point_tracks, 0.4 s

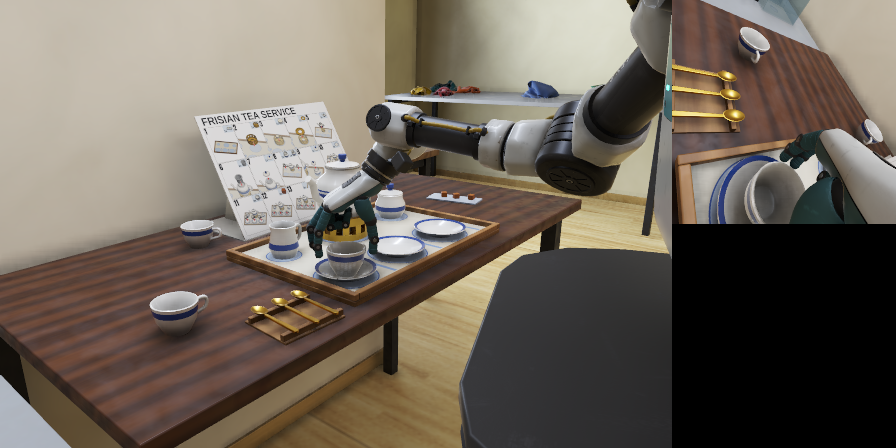R 17 43 988, 2 95 30, -100 3 -3, 81, tips 15 -1 124, 24 94 125, 6 95 125, -10 41 65, -22 39 59. Base. Camera 396, -2 -95 -30
0: (343.4, 181.3, 0.952)
1: (372.9, 246.3, 0.989)
2: (316.3, 248.3, 0.986)
3: (0.015, -0.001, 0.124)
4: (0.024, 0.094, 0.125)
5: (0.006, 0.095, 0.125)
6: (-0.010, 0.041, 0.065)
7: (-0.022, 0.039, 0.059)
base: (0.000, 0.000, 0.000)

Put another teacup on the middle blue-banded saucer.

0: (331.7, 158.0, 0.927)
1: (364.0, 227.0, 0.956)
2: (303.2, 226.2, 0.968)
3: (0.015, -0.004, 0.124)
4: (0.024, 0.097, 0.125)
5: (0.006, 0.098, 0.125)
6: (-0.010, 0.040, 0.066)
7: (-0.021, 0.039, 0.059)
